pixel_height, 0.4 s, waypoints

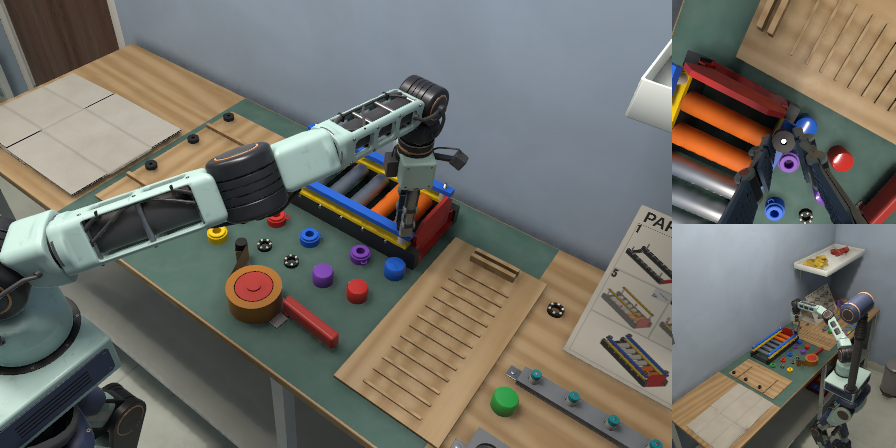R 155 807 830, 0 100 0, 10 0 -99, 27. Base. Camera 924, 2 70 71, 100 -2 0

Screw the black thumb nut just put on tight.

R404220118500606500473 B500500500
